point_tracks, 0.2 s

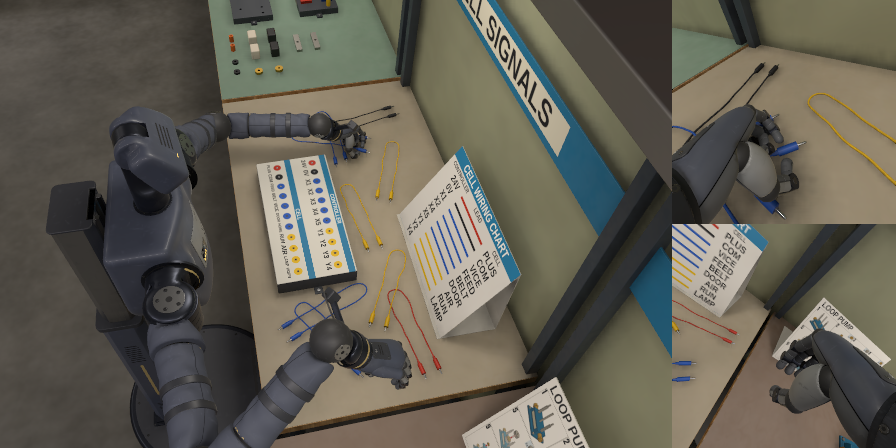R 90 288 1161, -1 61 79, 98 -14 12, 24, tips 15 28 125, 21 66 125, 4 66 125, -12 67 122, -28 69 109. L 82 -237 1943, 40 70 60, -40 72 -57, 12, tips 18 -28 106, 17 -67 108, 6 -43 75, -10 -40 66, -21 -39 59. Base. Camera 1385, 1 -61 -79
0: (385.1, 341.3, 1.066)
1: (369.7, 370.9, 1.158)
2: (391.2, 367.0, 1.163)
3: (0.015, 0.028, 0.125)
4: (0.021, 0.066, 0.125)
5: (0.004, 0.066, 0.125)
6: (-0.012, 0.067, 0.122)
7: (-0.028, 0.069, 0.109)
10: (345.6, 122.3, 1.872)
11: (358.0, 154.4, 1.934)
12: (361.7, 148.0, 1.953)
13: (0.018, -0.028, 0.106)
14: (0.017, -0.067, 0.108)
15: (0.006, -0.043, 0.075)
16: (-0.010, -0.040, 0.066)
17: (-0.021, -0.039, 0.059)
base: (0.000, 0.000, 0.000)

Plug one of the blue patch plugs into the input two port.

0: (385.0, 341.4, 1.066)
1: (369.7, 370.9, 1.158)
2: (391.1, 367.1, 1.163)
5: (0.004, 0.067, 0.125)
10: (345.5, 122.2, 1.872)
11: (357.9, 154.3, 1.935)
12: (361.6, 148.0, 1.953)
14: (0.017, -0.067, 0.107)
15: (0.005, -0.044, 0.074)
17: (-0.021, -0.039, 0.060)
